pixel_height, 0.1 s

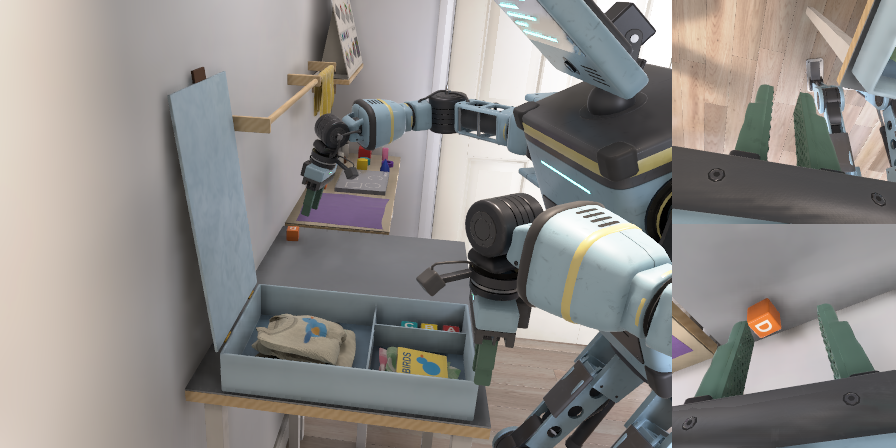R -46 537 1412, -24 97 3, -31 -5 -95, 51. L 211 469 650, 0 100 0, 15 0 99, 18. Base. Camera 648, 1 38 92, 100 -4 0

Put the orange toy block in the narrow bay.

R305206103504483501500 L481368179 B500500500
